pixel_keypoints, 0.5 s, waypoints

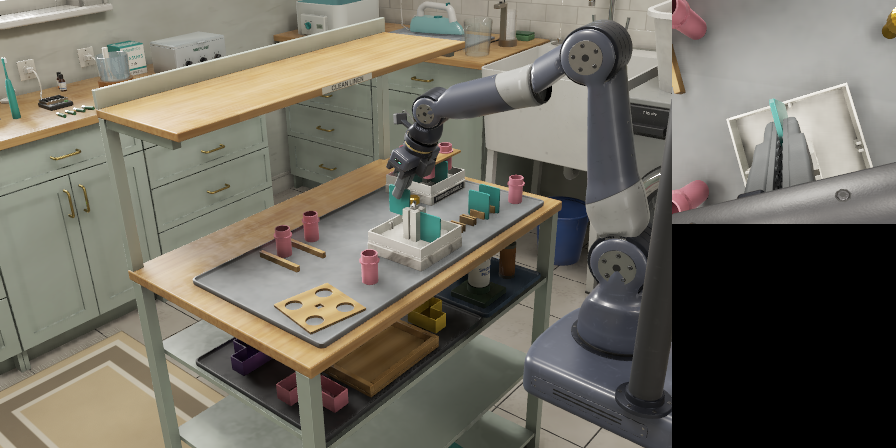R 139 -71 1602, -25 72 65, 70 -34 63, 3. Base. Camera 761, -5 -90 -42

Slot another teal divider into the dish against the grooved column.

R580394503560460505565456502 B500500500
